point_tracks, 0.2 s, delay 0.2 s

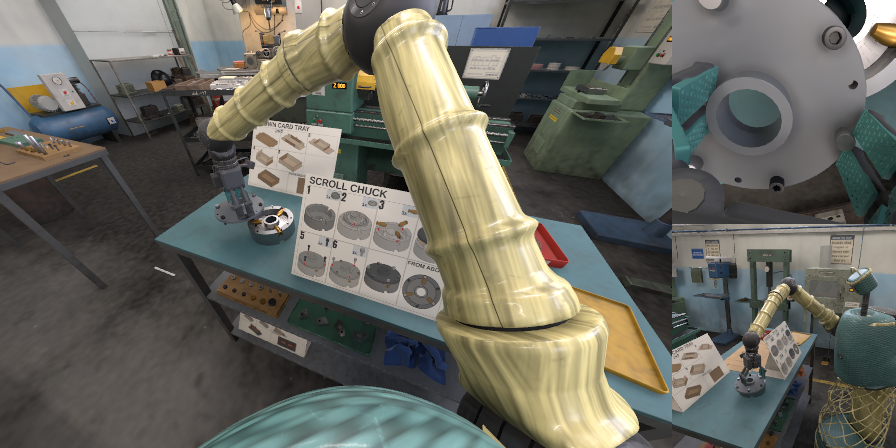R -314 -56 738, 0 77 64, 58 52 -63, 99. Base. Head -20 40. Camera 555, 0 -76 -64
0: (228.7, 172.9, 0.661)
1: (234.5, 197.9, 0.775)
2: (245.7, 215.2, 0.700)
base: (0.000, 0.000, 0.000)
head: (-0.356, 0.699)

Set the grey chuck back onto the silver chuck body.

0: (254.5, 173.1, 0.661)
1: (256.9, 198.5, 0.772)
2: (269.4, 214.6, 0.704)
